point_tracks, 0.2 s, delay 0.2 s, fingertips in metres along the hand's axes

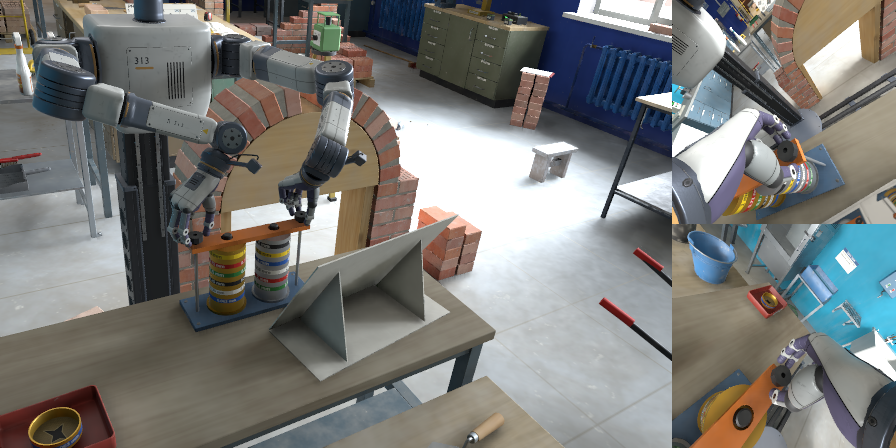R -302 25 1207, -9 87 49, -63 33 -71, 40, tips 15 18 125, 24 74 125, 6 74 125, -10 40 58, -22 40 54. L -83 -22 1335, -10 87 49, 55 46 -70, 40, tips 15 -19 124, 24 -74 125, 6 -74 125, -10 -40 58, -22 -41 53. Base. Camera 856, 10 -87 -49
0: (193.0, 184.4, 1.148)
1: (205.7, 229.8, 1.228)
2: (183.3, 239.4, 1.185)
3 thumb: (0.015, 0.018, 0.125)
4 index: (0.024, 0.074, 0.125)
5 middle: (0.006, 0.074, 0.125)
6 ring: (-0.010, 0.040, 0.058)
7 little: (-0.022, 0.040, 0.054)
10: (304.0, 167.9, 1.276)
11: (306.7, 219.6, 1.314)
12: (294.2, 208.4, 1.356)
13 thumb: (0.015, -0.019, 0.124)
14 index: (0.024, -0.074, 0.125)
15 middle: (0.006, -0.074, 0.125)
16 ring: (-0.010, -0.040, 0.058)
17 little: (-0.022, -0.041, 0.053)
base: (0.000, 0.000, 0.000)

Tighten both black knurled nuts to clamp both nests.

0: (192.7, 184.6, 1.147)
1: (194.8, 227.5, 1.232)
2: (193.8, 242.1, 1.181)
3 thumb: (0.015, 0.019, 0.124)
6 ring: (-0.010, 0.040, 0.063)
7 little: (-0.021, 0.039, 0.059)
10: (303.8, 167.9, 1.277)
11: (312.8, 215.8, 1.333)
12: (287.9, 212.1, 1.338)
16 ring: (-0.010, -0.040, 0.063)
17 little: (-0.022, -0.040, 0.058)
